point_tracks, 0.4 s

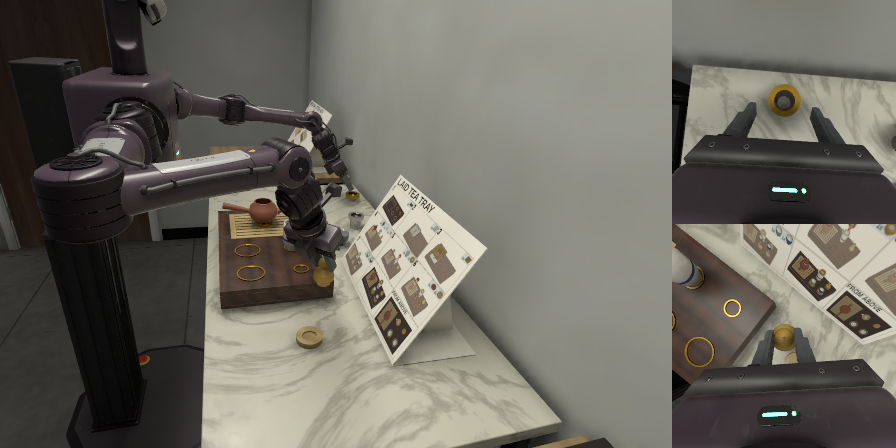R -25 84 856, 19 64 74, 85 27 -46, 28. L 44 -160 1573, 45 73 51, 26 43 -86, 78. Base. Camera 596, 7 -90 -43
0: (310.0, 226.7, 0.767)
1: (314.4, 258.5, 0.867)
2: (332.6, 265.5, 0.845)
10: (332.3, 158.1, 1.512)
11: (349.7, 187.2, 1.531)
12: (342.6, 178.6, 1.615)
base: (0.000, 0.000, 0.000)

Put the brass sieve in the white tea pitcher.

0: (296.4, 211.7, 0.829)
1: (300.5, 243.5, 0.926)
2: (308.5, 245.2, 0.921)
10: (332.4, 158.1, 1.512)
11: (349.7, 187.2, 1.531)
12: (342.6, 178.6, 1.615)
